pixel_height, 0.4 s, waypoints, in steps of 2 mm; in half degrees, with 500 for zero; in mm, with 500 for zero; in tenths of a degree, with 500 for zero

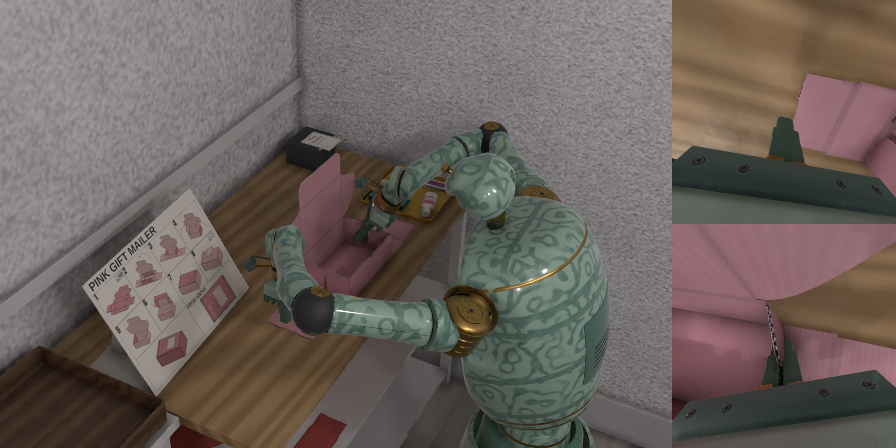R 70 1452 2030, -53 84 6, 13 1 99, 2. L -110 1417 1650, -2 100 -2, 51 3 86, 0. Base. Camera 2276, 0 57 82, 100 -1 0

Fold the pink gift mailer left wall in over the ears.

R357237407503500501498 L287330404500500500500 B500500501
